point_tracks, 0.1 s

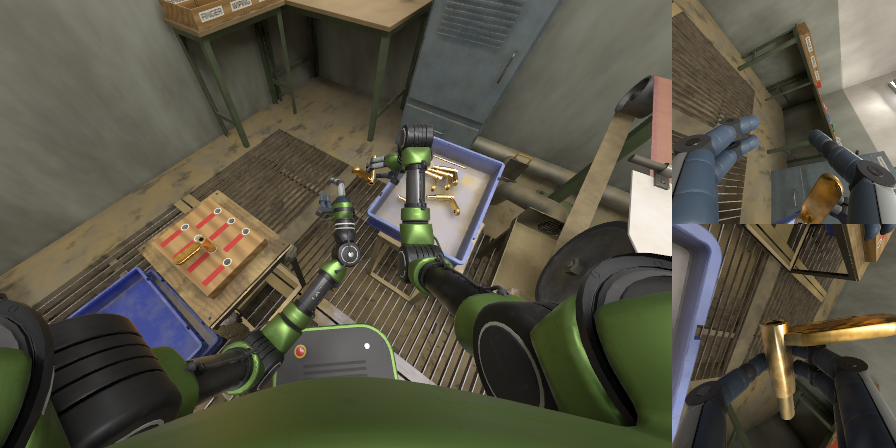R 135 -190 832, -63 12 77, -76 -30 -57, 21, tips 0 -23 145, 12 14 146, -12 15 146. L -24 -116 757, -35 -69 63, 38 -72 -57, 51, tips 0 35 145, 12 -34 146, -12 -34 146. Base. Head -4 58. Camera 1283, 0 -53 -85
0: (398.7, 161.2, 0.739)
1: (375.0, 174.2, 0.844)
2: (367.7, 169.5, 0.820)
3: (0.000, -0.023, 0.145)
4: (0.012, 0.014, 0.146)
5: (-0.012, 0.015, 0.146)
10: (341.2, 211.9, 0.681)
11: (331.9, 179.8, 0.737)
12: (324.2, 196.9, 0.777)
13: (0.000, 0.035, 0.145)
14: (0.012, -0.034, 0.146)
15: (-0.012, -0.034, 0.146)
base: (0.000, 0.000, 0.000)
head: (-0.070, 1.012)

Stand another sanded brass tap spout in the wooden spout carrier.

0: (377.3, 150.7, 0.759)
1: (355.7, 169.2, 0.852)
2: (350.7, 166.8, 0.837)
3: (0.000, -0.005, 0.138)
4: (0.012, -0.002, 0.139)
5: (-0.012, 0.006, 0.143)
10: (339.8, 210.5, 0.691)
11: (330.0, 177.7, 0.740)
12: (321.5, 194.3, 0.781)
13: (0.000, 0.034, 0.145)
14: (0.012, -0.033, 0.146)
head: (-0.071, 1.012)
